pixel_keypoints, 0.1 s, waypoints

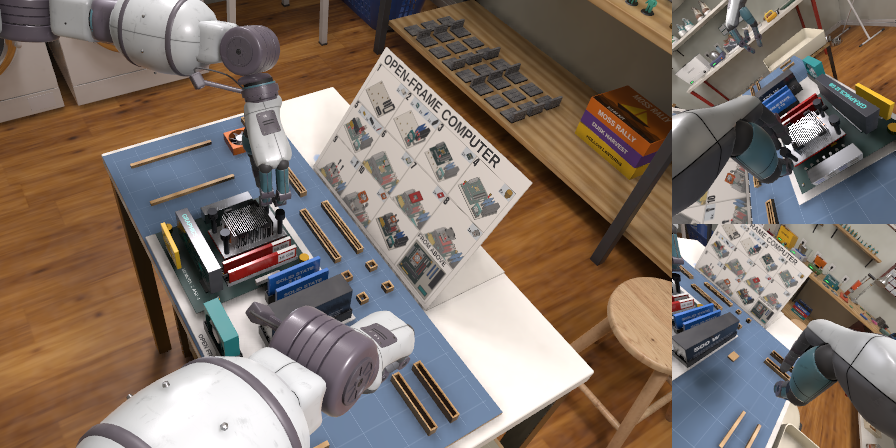R 39 208 817, -8 66 75, 73 -47 49, 8, tips 21 38 153, 23 79 155, 8 55 93. L -132 -66 1142, -9 66 75, -45 -70 56, 24, tips 20 -36 153, 34 -81 154, 9 -82 154. Camera 926, 8 -66 -75

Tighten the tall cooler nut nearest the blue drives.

R540660500522737501535721498t500501500i500499500m500500500 L429370497424431498435457495t501501501i500500500m500501500
